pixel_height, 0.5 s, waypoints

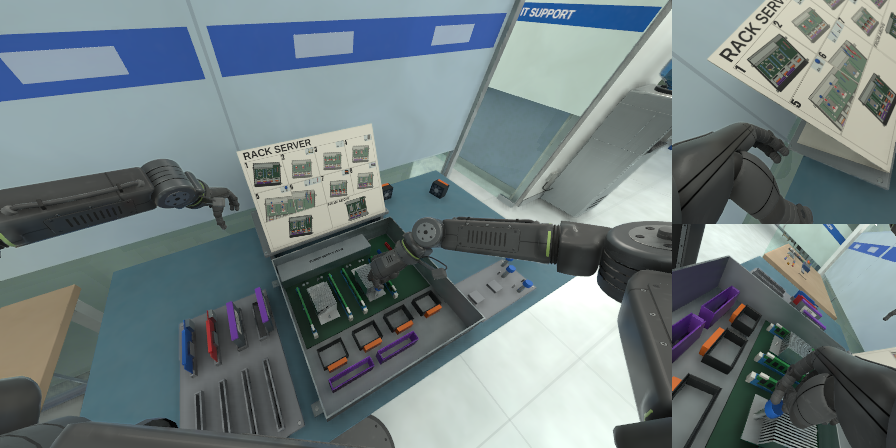R 122 551 301, 0 100 0, -98 0 -20, 0, tips 11 52 92, 18 39 101, 3 39 99, -8 28 56, -18 34 44. L -289 422 436, 0 100 0, -8 0 -100, 58, tips 13 -4 105, 20 -75 105, 6 -74 105, -8 -34 56, -18 -33 50. Base. Camera 639, 0 72 69, 100 0 0

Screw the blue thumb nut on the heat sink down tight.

R380284088500500500526t501468513i502519505m502519506r500506500l500499506 L228215216500500500501t500500500i500500500m500500500r500500500l500500500 B500500500
